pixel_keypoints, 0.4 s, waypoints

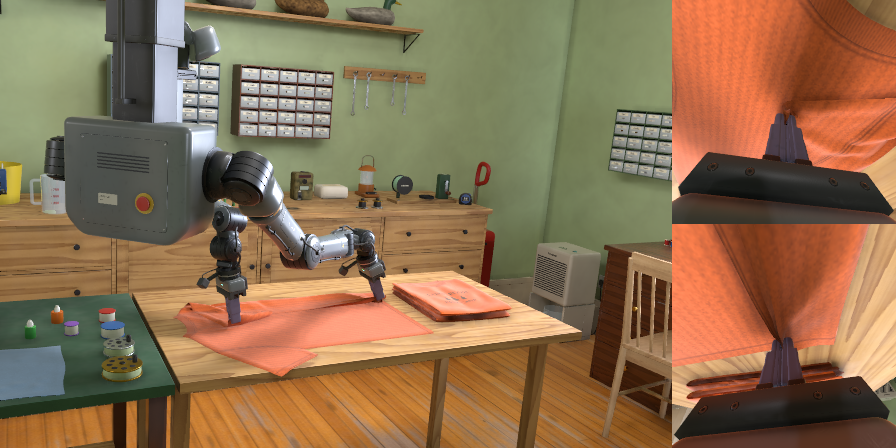R 142 235 2209, 29 89 36, -42 -22 88, 3. L -289 267 1903, 8 97 25, -56 -16 81, 3. Base. Camera 692, 7 -98 -20

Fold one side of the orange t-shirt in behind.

R532557500542605502541603498 L393580498398638496400640500 B500500500
